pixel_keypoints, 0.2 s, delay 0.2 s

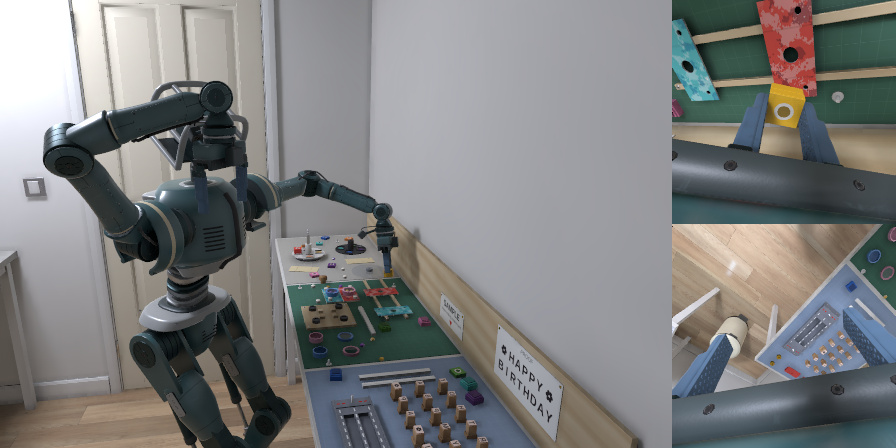R -232 -47 1031, 0 96 28, 46 -25 85, 110. L 189 162 1811, 10 99 6, 22 -8 97, 31. Base. Camera 1551, 0 -96 -27

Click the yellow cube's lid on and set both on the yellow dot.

R384378501366475500407455500 L548516500552564492551566508 B445554612
